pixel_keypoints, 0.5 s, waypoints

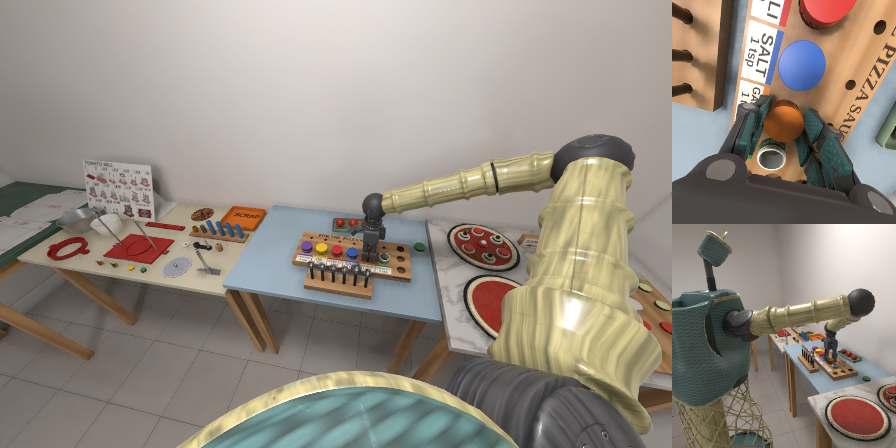R 131 113 894, 0 75 66, 18 -65 73, 45. Base. Head -24 41. Camera 741, 0 -75 -66

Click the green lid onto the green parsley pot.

R535507498531552491532529505 B500500500
